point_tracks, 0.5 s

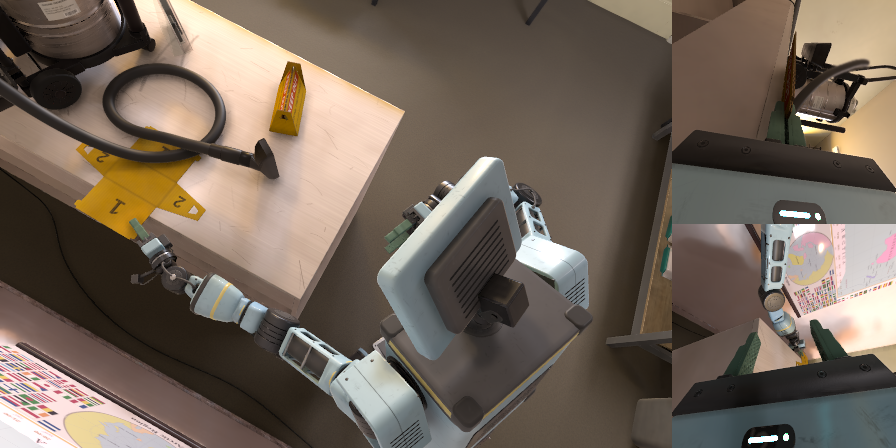R 142 50 1044, -80 59 -15, -11 -39 -91, 70. L -566 0 1133, -65 -74 19, 14 -36 -92, 2. Base. Camera 1129, 14 -35 -93
0: (424.7, 215.3, 1.063)
1: (389.4, 248.0, 1.085)
2: (389.7, 235.9, 1.003)
10: (158.5, 254.9, 1.111)
11: (133.1, 221.6, 1.123)
12: (135.6, 224.4, 1.143)
base: (0.000, 0.000, 0.000)

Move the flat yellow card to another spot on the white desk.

10: (150.9, 274.0, 1.090)
11: (125.3, 239.9, 1.103)
12: (127.8, 242.2, 1.122)
